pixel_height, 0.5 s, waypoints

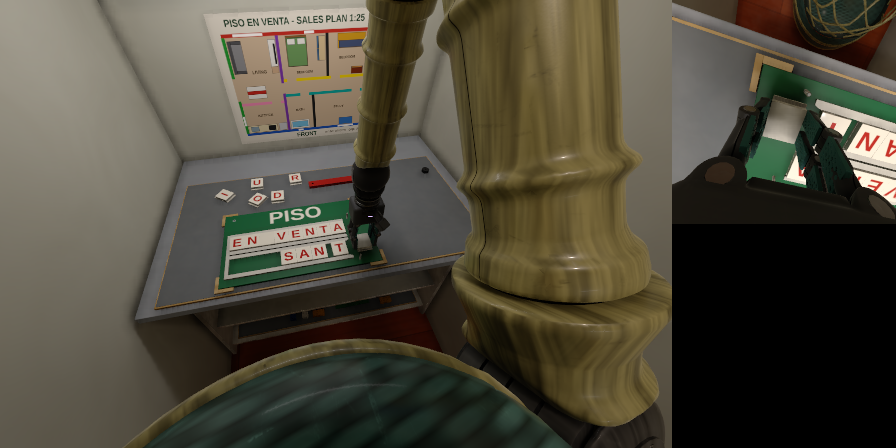R 78 589 476, 1 100 0, -98 1 -21, 44. Head -25 48. Camera 648, 0 74 67, 100 0 0

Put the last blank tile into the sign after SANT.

R359241041500500500496
